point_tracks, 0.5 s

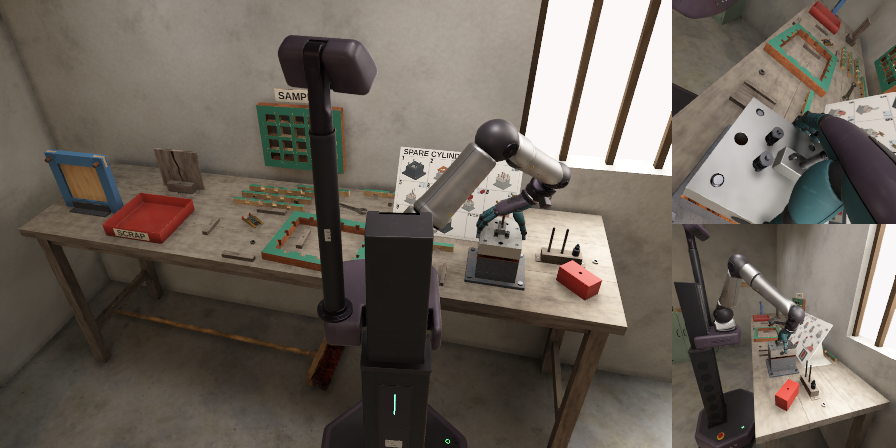R 515 32 1525, 2 85 52, -96 -13 25, 96, tips 15 -11 122, 21 118 116, 3 117 119, -13 118 115, -28 108 100. Base. Camera 1055, -5 -82 -57
0: (508.2, 199.1, 1.463)
1: (521.8, 235.8, 1.511)
2: (482.5, 230.8, 1.540)
3: (0.015, -0.011, 0.122)
4: (0.021, 0.118, 0.116)
5: (0.003, 0.117, 0.119)
6: (-0.013, 0.118, 0.115)
7: (-0.028, 0.108, 0.100)
base: (0.000, 0.000, 0.000)

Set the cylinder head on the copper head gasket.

0: (507.9, 202.3, 1.468)
1: (521.5, 238.7, 1.516)
2: (482.3, 233.7, 1.545)
3: (0.013, 0.021, 0.124)
4: (0.021, 0.102, 0.122)
5: (0.005, 0.107, 0.121)
6: (-0.012, 0.113, 0.117)
7: (-0.028, 0.110, 0.099)
